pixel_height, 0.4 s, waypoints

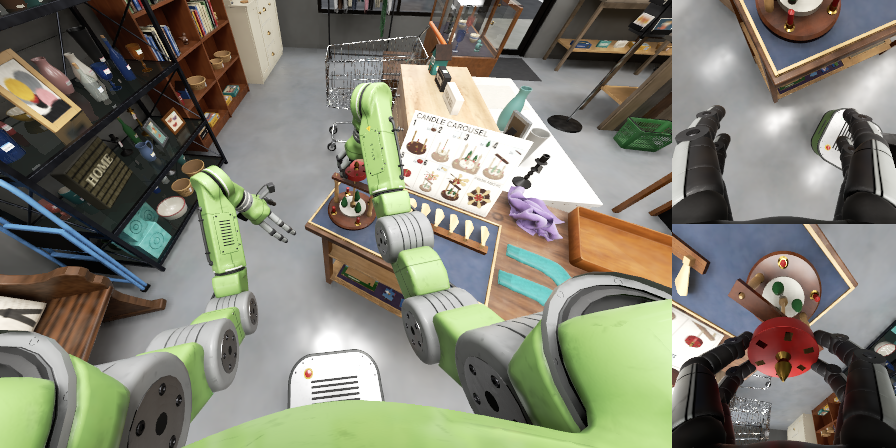R 67 505 570, -5 97 23, -97 0 -23, 64, tips 19 -40 146, 18 40 146, -18 39 146, -18 -42 146. L -193 610 437, 40 89 23, 56 -3 -83, 126, tips 18 74 147, 18 -74 147, -18 -74 147, -18 74 147. Base. Camera 738, 0 82 57, 100 0 0

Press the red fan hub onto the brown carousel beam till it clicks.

R355170225500499500487t500530492i502456485m502458486r502544486 L277220128 B500500500
